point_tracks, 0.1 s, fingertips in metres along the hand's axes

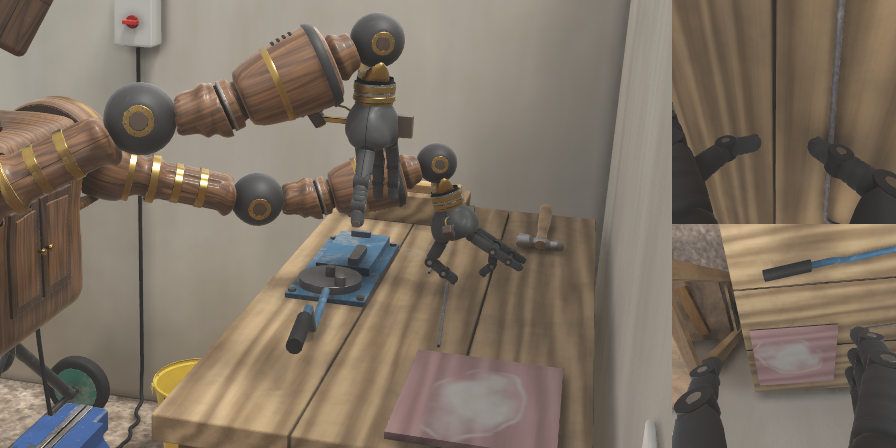R 47 -32 1530, -4 95 29, 23 -28 93, 126, tips 0 -75 145, 23 74 147, 0 74 147, -23 74 147. L 257 105 2025, 29 94 18, -91 22 35, 43, tips 0 32 131, 23 -102 130, 0 -29 131, -23 -102 130. Camera 728, 4 -95 -30
0: (372.0, 119.5, 1.494)
1: (356.8, 214.5, 1.462)
2: (377.4, 188.5, 1.598)
3 thumb: (0.000, -0.075, 0.145)
4 index: (0.023, 0.074, 0.147)
5 middle: (0.000, 0.074, 0.147)
6 ring: (-0.023, 0.074, 0.147)
10: (451.9, 218.6, 2.004)
11: (453.2, 280.7, 2.036)
12: (484.5, 274.2, 2.014)
13 thumb: (0.000, 0.032, 0.131)
14 index: (0.023, -0.102, 0.130)
15 middle: (0.000, -0.029, 0.131)
16 ring: (-0.023, -0.102, 0.130)

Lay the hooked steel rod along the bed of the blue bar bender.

0: (371.8, 119.6, 1.494)
1: (356.7, 214.6, 1.461)
2: (377.3, 188.5, 1.597)
10: (451.9, 218.0, 1.990)
11: (448.2, 279.7, 2.024)
12: (476.5, 276.4, 2.010)
13 thumb: (0.000, 0.029, 0.129)
14 index: (0.023, -0.103, 0.129)
15 middle: (0.000, -0.023, 0.131)
16 ring: (-0.023, -0.103, 0.129)
